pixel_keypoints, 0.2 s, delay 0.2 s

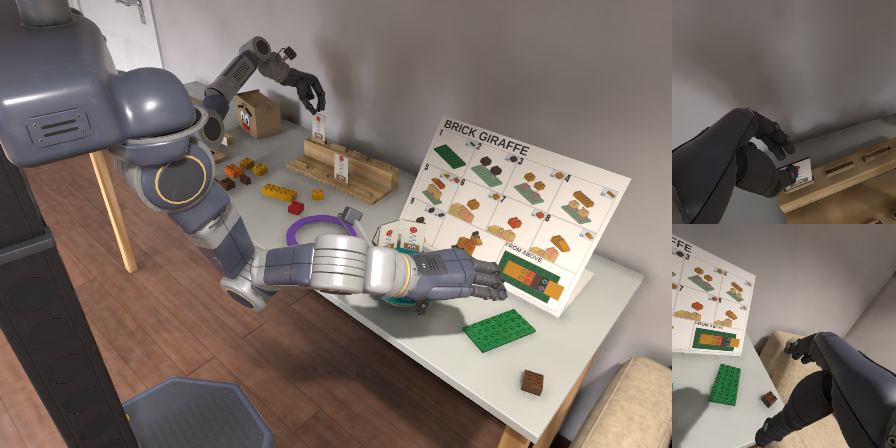R 184 107 735, 40 56 72, 89 -43 -16, 96, tips 15 -12 123, 21 106 124, 4 106 125, -13 107 122, -28 104 102. L -58 -342 1416, 38 86 33, -64 50 -58, 13, tips 15 -32 124, 24 -61 125, 6 -61 125, -10 -40 66, -21 -39 59. Camera 710, 1 -82 -58

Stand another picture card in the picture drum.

R598542500 L464281510478341512482336508t500495500i500508500m500507500r500500500l500500500
